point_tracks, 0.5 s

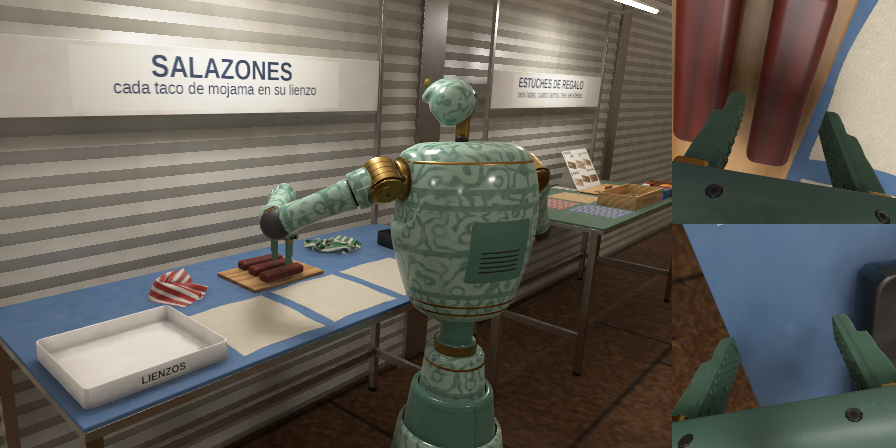R 446 70 2038, -2 97 24, -70 -18 70, 72. L -182 114 1874, -3 97 24, 73 18 -66, 58. Base. Camera 643, 2 -97 -24
0: (459.8, 210.0, 2.010)
1: (468.4, 244.9, 2.006)
2: (447.0, 239.7, 2.070)
10: (280.8, 222.3, 1.846)
11: (288.4, 259.7, 1.848)
12: (272.9, 254.5, 1.899)
base: (0.000, 0.000, 0.000)

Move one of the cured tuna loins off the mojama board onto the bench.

0: (459.8, 210.1, 2.010)
1: (468.4, 244.9, 2.006)
2: (447.0, 239.7, 2.070)
10: (281.4, 233.2, 1.857)
11: (289.0, 270.4, 1.860)
12: (273.5, 265.0, 1.911)
